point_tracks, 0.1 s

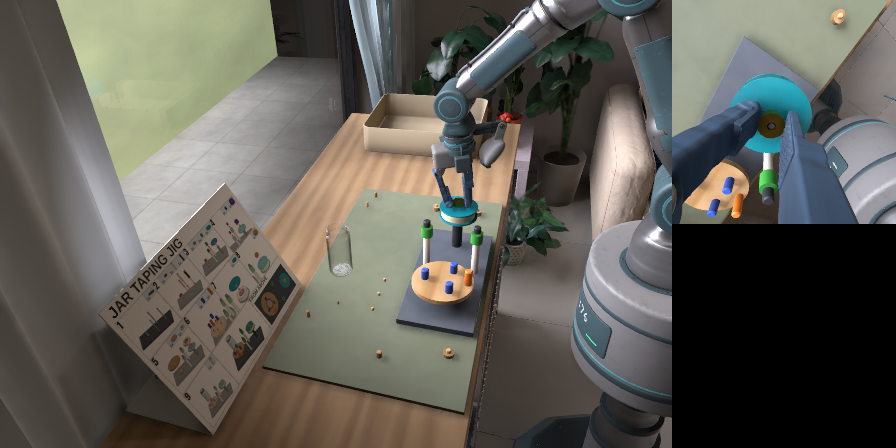R 297 -55 1281, 20 81 55, 98 -15 -14, 25. Base. Camera 856, -8 -82 -57
0: (459.2, 153.6, 1.216)
1: (453.6, 200.8, 1.284)
2: (473.3, 197.8, 1.278)
base: (0.000, 0.000, 0.000)

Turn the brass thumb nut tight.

0: (460.1, 153.1, 1.216)
1: (456.6, 199.8, 1.284)
2: (472.0, 199.2, 1.274)
